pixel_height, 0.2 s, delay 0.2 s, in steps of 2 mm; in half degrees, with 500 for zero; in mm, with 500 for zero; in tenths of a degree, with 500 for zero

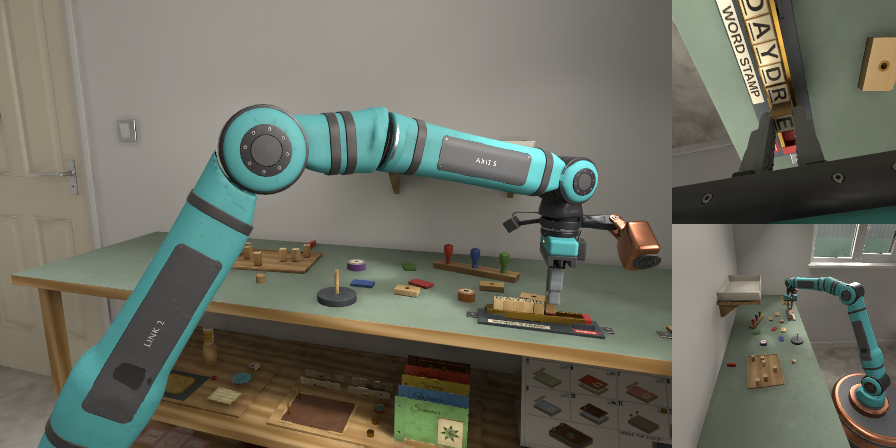R 416 303 775, 0 100 0, 32 0 95, 19. Base. Camera 1163, 0 20 98, 100 1 0

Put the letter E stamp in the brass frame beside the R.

R550303422500500500481 B500500500
